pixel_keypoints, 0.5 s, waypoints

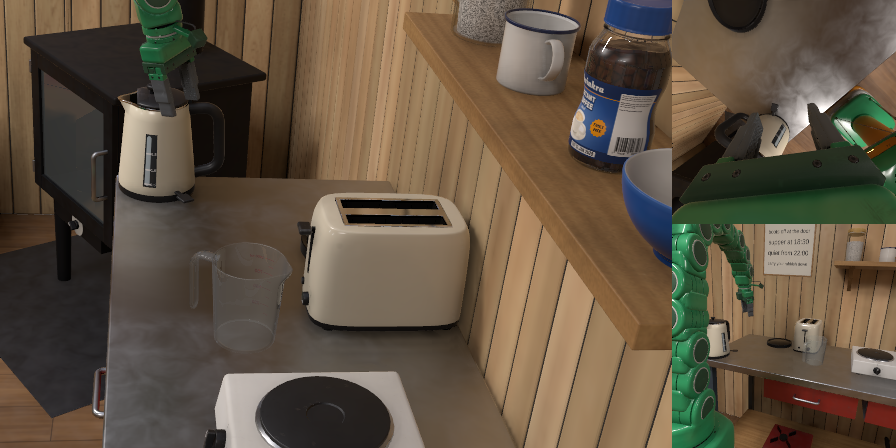R -285 -224 1904, 14 86 49, -47 49 -73, 64. Camera 968, 10 -88 -46

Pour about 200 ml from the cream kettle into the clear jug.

R352218557365295557354319553
